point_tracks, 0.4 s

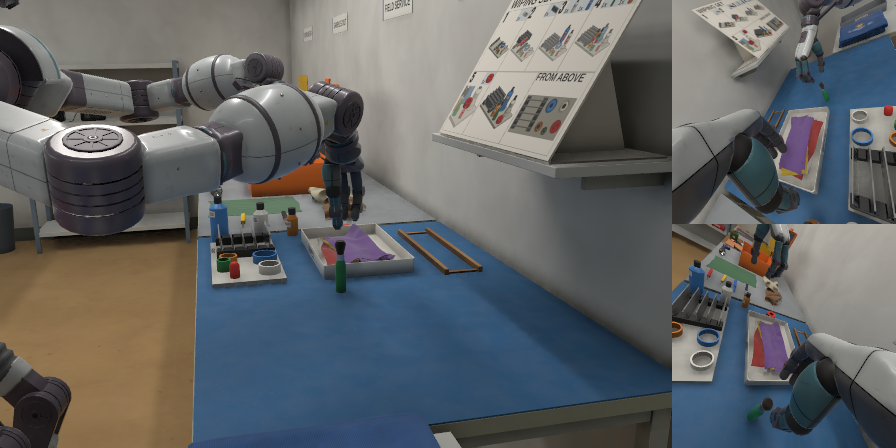R 14 -18 1251, 1 97 26, 31 -25 92, 49, tips 21 23 153, 30 93 155, 6 93 154. L -109 -176 1606, 2 97 24, -79 -14 60, 64, tips 21 -16 154, 29 -100 155, 6 -100 154. Base. Camera 455, -2 -97 -25
0: (341.1, 155.2, 1.220)
1: (336.5, 218.2, 1.219)
2: (346.8, 210.2, 1.282)
3: (0.021, 0.023, 0.153)
4: (0.030, 0.093, 0.155)
5: (0.006, 0.093, 0.154)
10: (291.8, 108.6, 1.577)
11: (281.4, 154.3, 1.631)
12: (305.6, 156.5, 1.581)
13: (0.021, -0.016, 0.154)
14: (0.029, -0.100, 0.155)
15: (0.006, -0.100, 0.154)
base: (0.000, 0.000, 0.000)

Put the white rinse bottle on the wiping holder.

0: (354.4, 156.3, 1.203)
1: (349.6, 220.2, 1.201)
2: (360.5, 212.1, 1.264)
4: (0.030, 0.092, 0.155)
10: (291.7, 108.5, 1.577)
11: (281.3, 154.1, 1.631)
12: (305.6, 156.4, 1.581)
base: (-0.025, -0.007, 0.030)
